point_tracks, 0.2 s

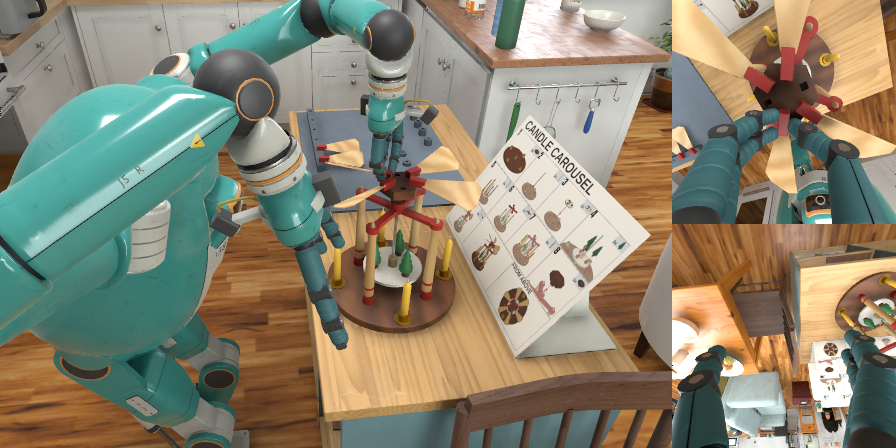R -4 64 566, 33 74 58, -8 -60 80, 126, tips 0 -75 146, 12 74 147, -12 74 147. L 84 -97 901, 2 76 64, -37 61 -70, 8, tips 0 12 146, 12 -13 147, -12 -13 147. Base. Camera 728, 1 -80 -60
0: (288.9, 197.8, 0.496)
1: (336.4, 332.0, 0.508)
2: (326.7, 240.1, 0.624)
3: (0.000, -0.075, 0.146)
4: (0.012, 0.074, 0.147)
5: (-0.012, 0.074, 0.147)
10: (385.3, 105.7, 0.823)
11: (380.1, 172.2, 0.891)
12: (385.0, 163.8, 0.910)
13: (0.000, 0.012, 0.146)
14: (0.012, -0.013, 0.147)
15: (-0.012, -0.013, 0.147)
base: (0.000, 0.000, 0.000)

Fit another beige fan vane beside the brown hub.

10: (385.5, 105.7, 0.823)
11: (381.0, 171.1, 0.894)
12: (384.5, 165.0, 0.908)
13: (0.000, 0.007, 0.145)
14: (0.012, -0.008, 0.145)
15: (-0.012, -0.008, 0.145)
